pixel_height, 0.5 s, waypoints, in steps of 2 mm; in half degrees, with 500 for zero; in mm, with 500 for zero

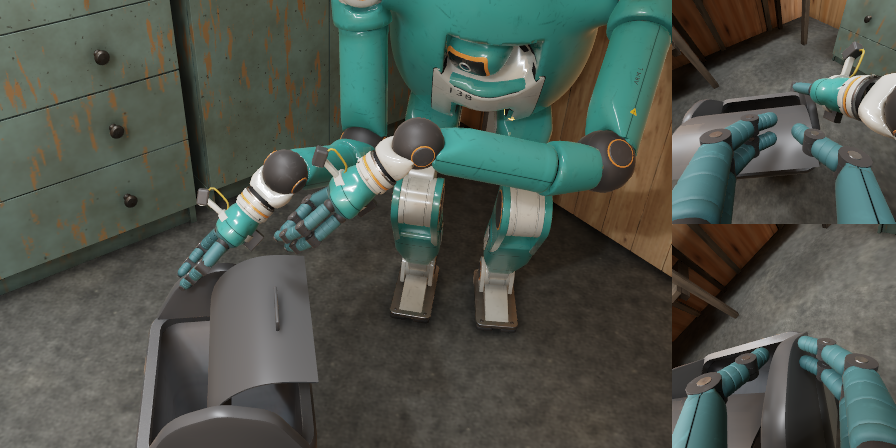R -236 835 922, -67 64 -37, -8 43 90, 30, tips 0 -24 145, 12 23 147, -12 24 147. L -67 707 879, -78 61 -9, 0 14 99, 15, tips 0 17 145, 12 -15 147, -12 -15 147. Camera 1312, 0 62 79, 100 0 0

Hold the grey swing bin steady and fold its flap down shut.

R188276238500500500489t500506500i500491500m500500499 L288232302500500500501t500500500i500500500m500500500
